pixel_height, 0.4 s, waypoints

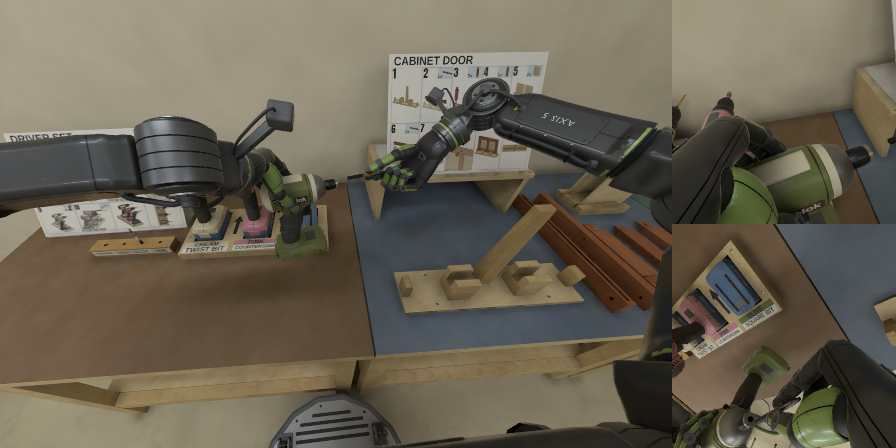R 72 257 392, -95 6 -30, 3 99 10, 0, tips 16 39 125, 16 54 126, 7 44 67, -10 41 59, -22 41 54. L -85 270 345, 41 88 22, 29 10 -95, 45, tips 15 -14 124, 21 -75 125, 5 -73 125, -12 -70 121, -27 -82 110. Base. Camera 539, 0 71 70, 100 0 0

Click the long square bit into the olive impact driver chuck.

R371172283500500500500t501507498i501492498m500500500r500500500l501500501 L289192272500500500485t505453483i499526493m501515494r500506499l500500500 B500491500
